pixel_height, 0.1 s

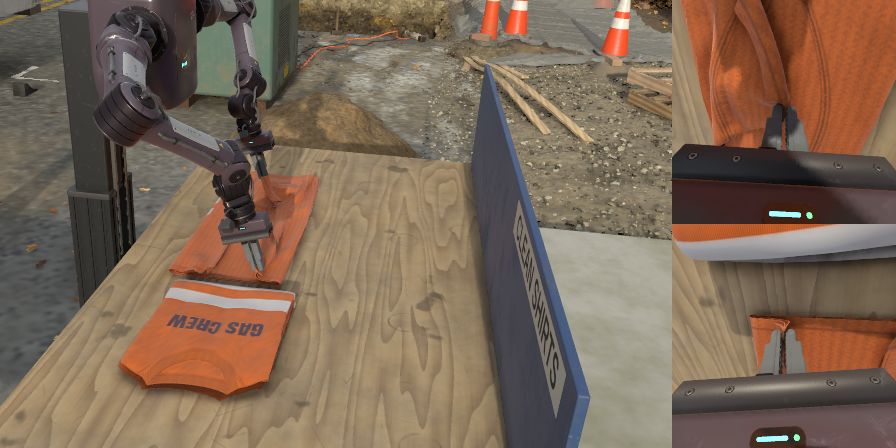R -136 824 1500, 29 96 -3, -95 29 11, 4. L -171 804 2018, 29 96 -3, -95 29 11, 4. Base. Camera 867, 2 43 90, 100 -5 0

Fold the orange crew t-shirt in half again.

R253266038499500495496 L255177048499500495501 B500500500
